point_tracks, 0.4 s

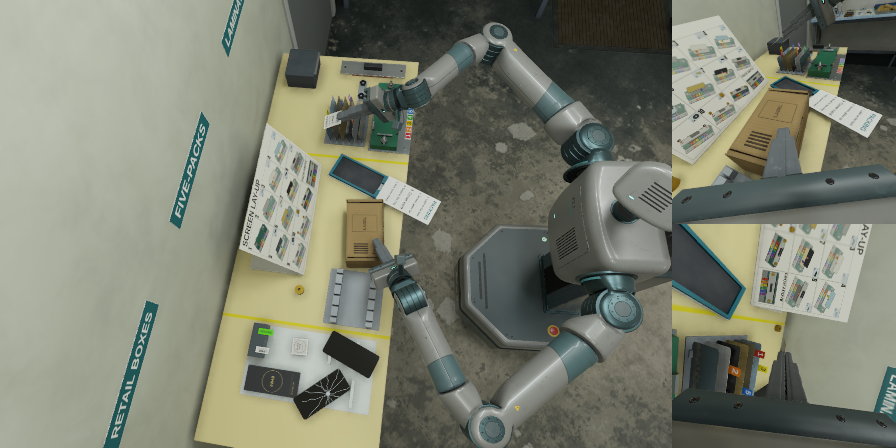R 20 -348 1385, -83 12 55, -56 -31 -77, 0. L 126 60 1304, -25 -52 82, 93 -36 6, 0. Base. Camera 1360, -7 -34 -94
0: (373.6, 105.6, 1.319)
1: (342.8, 117.2, 1.393)
2: (339.3, 114.1, 1.377)
10: (390.3, 266.2, 1.205)
11: (379.2, 241.4, 1.304)
12: (373.2, 243.8, 1.303)
base: (0.000, 0.000, 0.000)

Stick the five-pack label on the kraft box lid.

0: (383.9, 133.9, 1.269)
1: (351.3, 145.1, 1.342)
2: (347.9, 142.2, 1.326)
10: (390.0, 266.3, 1.209)
11: (379.2, 241.9, 1.309)
12: (373.1, 244.2, 1.308)
